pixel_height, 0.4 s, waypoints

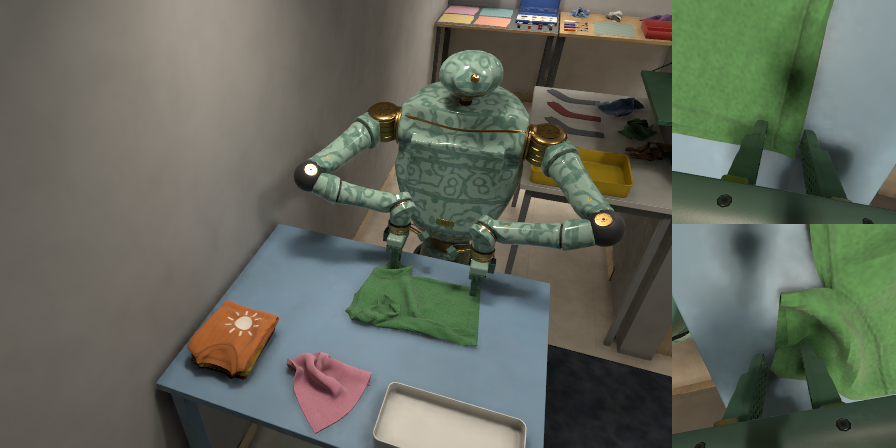R 178 1058 1209, -2 100 -5, -36 -5 -93, 32. L 401 1057 1080, -2 100 -4, 30 5 95, 32. Base. Camera 1072, -1 60 80, 100 2 0

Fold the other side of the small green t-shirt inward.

R395261013500500500491 L473288015500500500490 B500500500
